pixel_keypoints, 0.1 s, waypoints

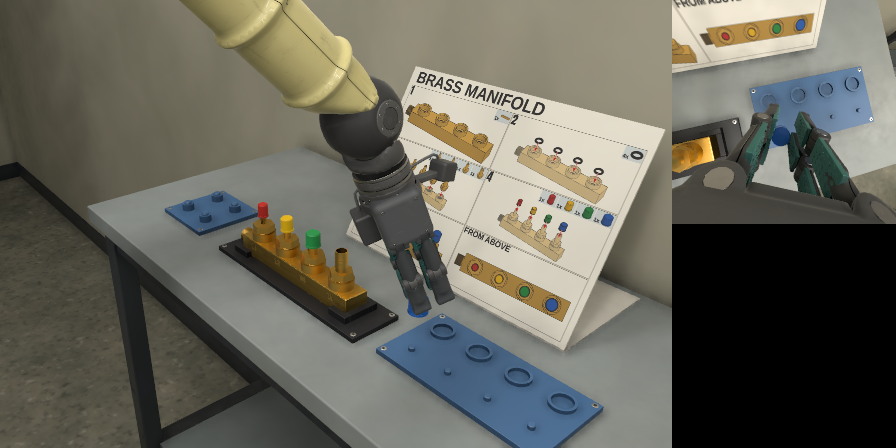R 107 75 820, 35 80 48, 20 44 -88, 23. Camera 537, 0 -89 -45

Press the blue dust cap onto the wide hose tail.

R529435535555545528564565540
